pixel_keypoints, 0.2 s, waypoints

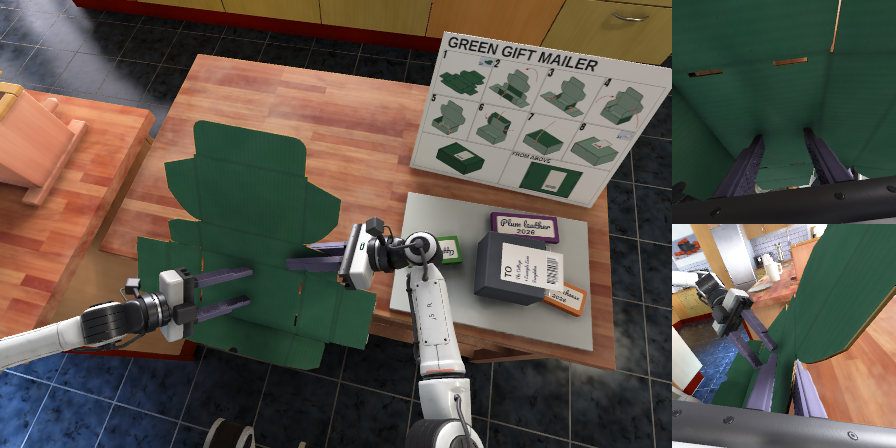R -82 70 732, -92 8 39, 24 -69 68, 21. L -200 135 773, 72 -13 68, 14 -94 -32, 60. Base. Camera 1614, -5 -38 -92

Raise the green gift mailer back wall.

R512546501457556511459544491 L354611507410563507407615508 B500500500
